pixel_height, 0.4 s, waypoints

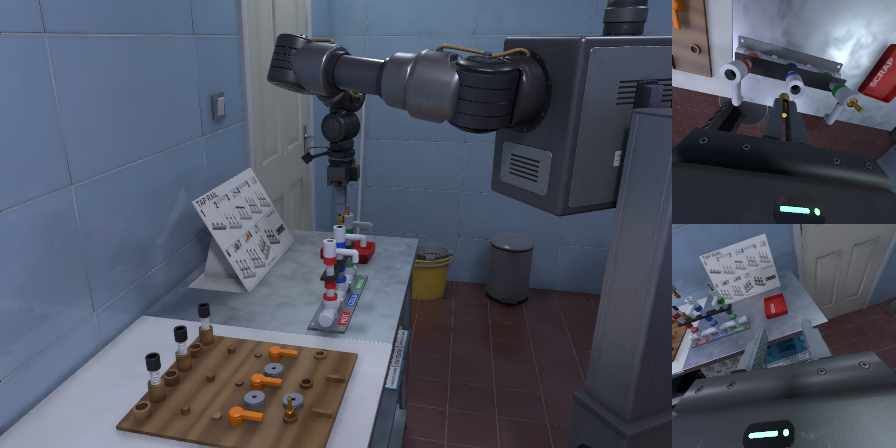R 472 388 1533, -86 35 37, 39 0 92, 48. L 11 408 1290, 1 100 0, 22 0 97, 6. Camera 682, 0 33 94, 100 1 0

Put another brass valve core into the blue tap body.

R495175294500500500500 L338209265501500500494
